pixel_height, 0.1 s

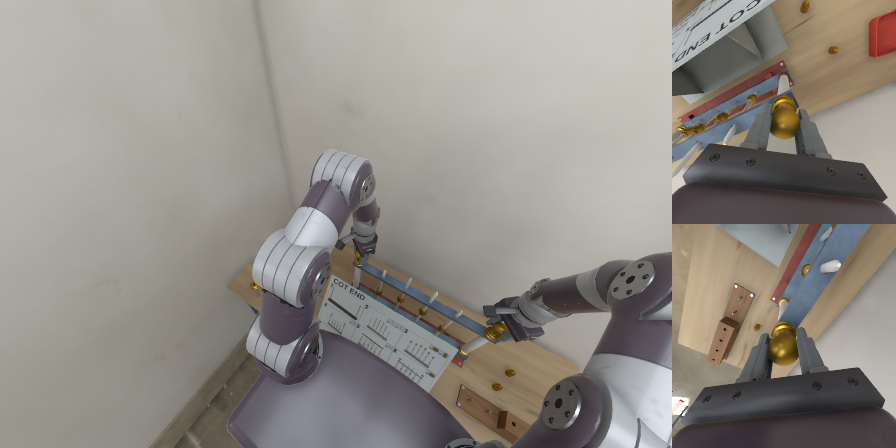R 460 700 204, -1 100 -1, -13 0 99, 36. L 86 699 453, 0 100 0, -33 0 94, 35. Base. Camera 976, 0 76 65, 100 0 0

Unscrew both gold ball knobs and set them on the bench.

R497329276501441500490 L359256277499442500465 B500500500
